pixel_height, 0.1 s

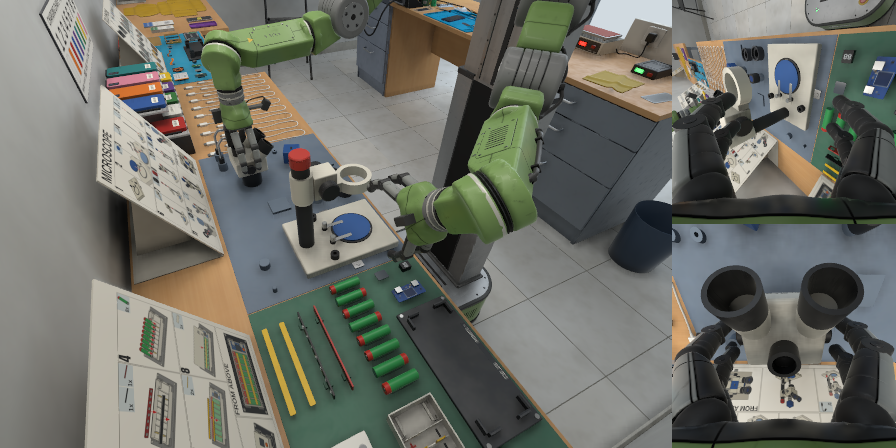R -246 518 797, 0 100 0, 46 0 -89, 114, tips 19 -65 147, 18 65 147, -18 65 147, -18 -65 147. L 101 434 459, -30 71 64, 30 71 -64, 108, tips 19 62 147, 18 -62 147, -18 -62 147, -18 62 147. Base. Camera 614, 0 70 72, 100 0 0

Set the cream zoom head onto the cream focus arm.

R243153096500500500497t500503500i500499500m500500500r500502500 L391217180500500500499t499500500i500500500m500500500r500500500 B500500500
